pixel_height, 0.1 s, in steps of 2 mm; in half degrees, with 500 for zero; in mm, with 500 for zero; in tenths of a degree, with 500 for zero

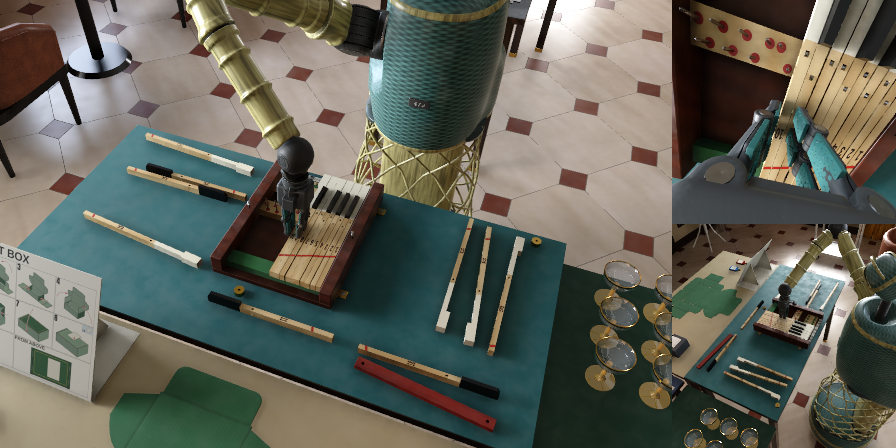R -80 1172 1087, -3 100 -5, 94 1 -35, 20. Base. Camera 2050, 2 73 68, 100 -2 0

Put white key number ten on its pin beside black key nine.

R294222448500494500507 B500500500
